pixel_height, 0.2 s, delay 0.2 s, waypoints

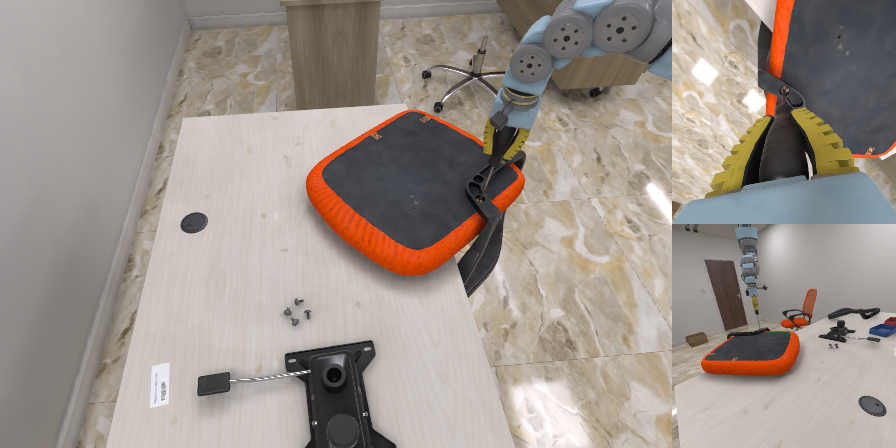R 339 608 681, 0 100 0, -91 0 41, 17. Base. Camera 854, -1 78 63, 100 2 0

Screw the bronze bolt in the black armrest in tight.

R497150250500500500487 B500500500
